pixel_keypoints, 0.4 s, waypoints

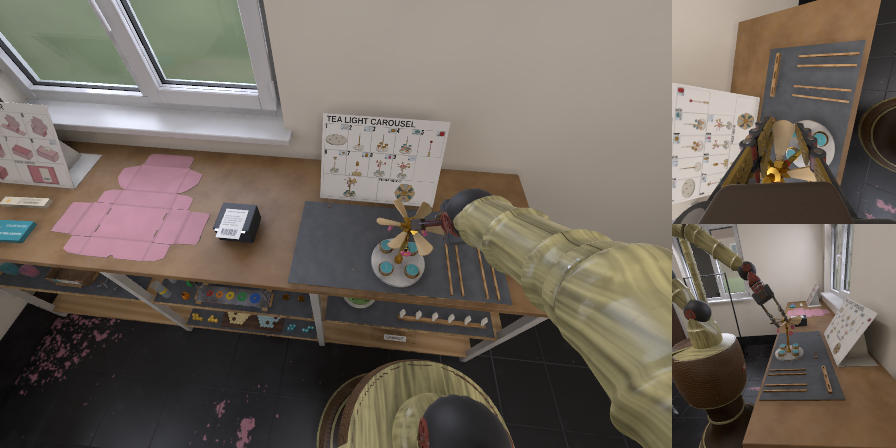R 280 11 749, 21 10 97, 11 99 -13, 36. Base. Camera 865, 0 -57 -82

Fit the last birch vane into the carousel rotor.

R615498502606499499607510505 B500500500
